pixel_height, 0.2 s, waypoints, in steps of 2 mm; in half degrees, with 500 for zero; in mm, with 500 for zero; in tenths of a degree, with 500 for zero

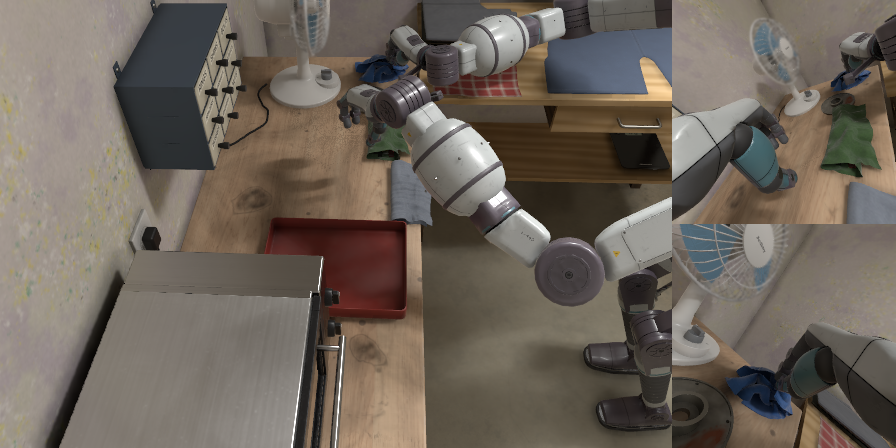R 126 954 1516, -24 78 58, -30 -63 72, 0, tips 22 51 153, 30 63 155, 5 61 154. L 24 894 1117, -14 97 21, 55 25 -79, 50, tips 21 -23 153, 30 -93 154, 6 -93 154. Base. Camera 1855, -3 74 67, 100 4 0

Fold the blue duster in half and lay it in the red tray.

R393056452498499499500t502522491i499487494m501492496 L361129481500500500501t500500500i500501500m500500500 B501500500
